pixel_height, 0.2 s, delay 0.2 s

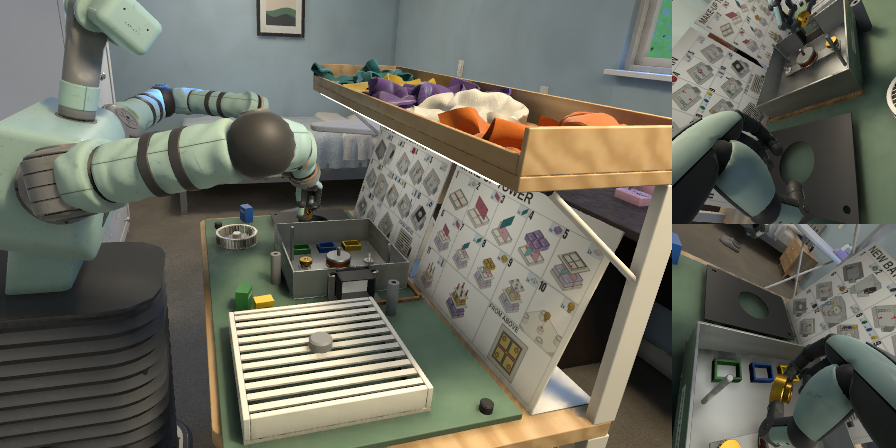R -47 385 1001, -5 100 4, 44 -1 90, 12, tips 13 22 91, 15 55 92, 5 38 53. L -146 375 1271, 1 100 0, -82 0 57, 19, tips 14 -17 90, 14 -61 92, 5 -36 62. Base. Camera 521, 2 37 93, 100 -4 0

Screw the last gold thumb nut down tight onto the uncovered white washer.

R272214135521519538488t500505498i501492496m500500500 L276176145500500500501t500500500i500500500m500500500 B500500500
